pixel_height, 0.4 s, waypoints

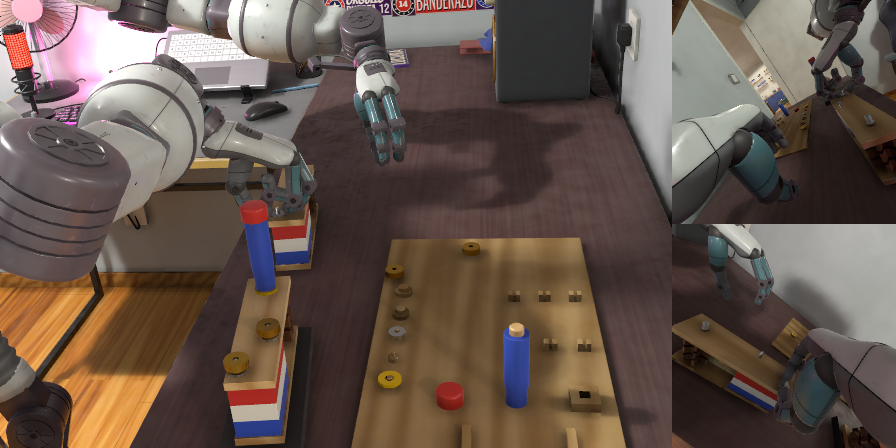R -138 547 1096, 8 100 -3, 100 -8 -3, 6, tips 24 38 134, 27 73 136, 9 56 79. L 30 535 1277, 8 90 -42, -17 43 89, 60, tips 21 -18 153, 30 -98 154, 6 -99 154. Base. Camera 634, -4 46 89, 100 10 0

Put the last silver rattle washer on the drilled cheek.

R283201117500486500511t500492500i498511499m500500506 L383152099500500500499t500500500i500500500m500501500 B500500500
